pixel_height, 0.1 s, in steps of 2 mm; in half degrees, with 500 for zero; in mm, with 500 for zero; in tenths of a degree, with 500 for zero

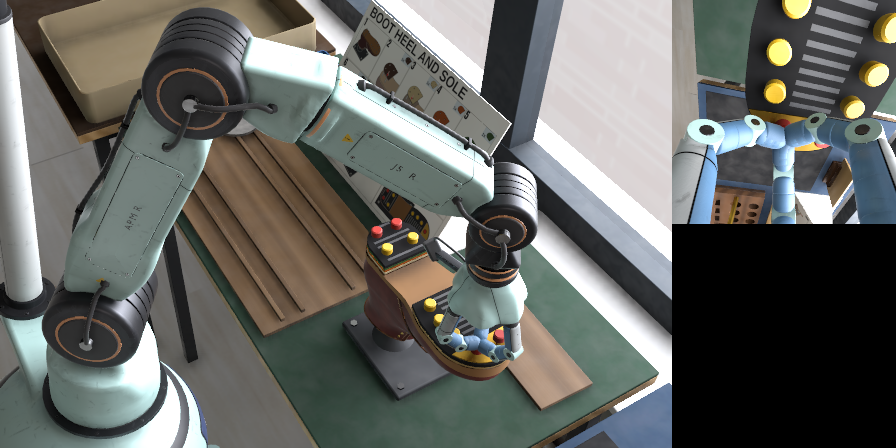R 188 911 667, 2 100 0, 97 -2 23, 0, tips 0 -6 131, 7 4 132, -7 3 132. Base. Camera 1947, 0 72 70, 100 -1 0

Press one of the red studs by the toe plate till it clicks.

R475349514500500501500t500506497i488493494m512494494 B500500500
